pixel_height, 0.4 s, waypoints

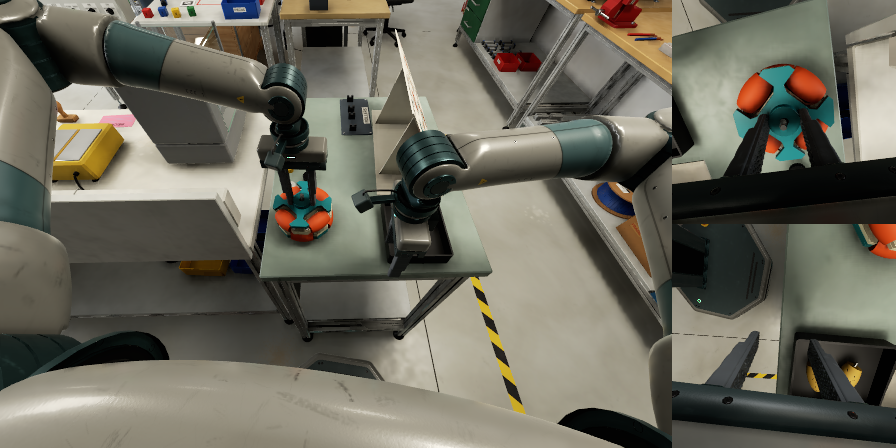R 122 502 255, 0 100 0, 5 0 100, 69. L -83 490 400, 0 100 0, -100 0 5, 43. Base. Head 8 56. Camera 590, 0 83 55, 100 0 0

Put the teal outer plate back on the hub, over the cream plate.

R392254088500500500500 L302202084501501500490 B500500500
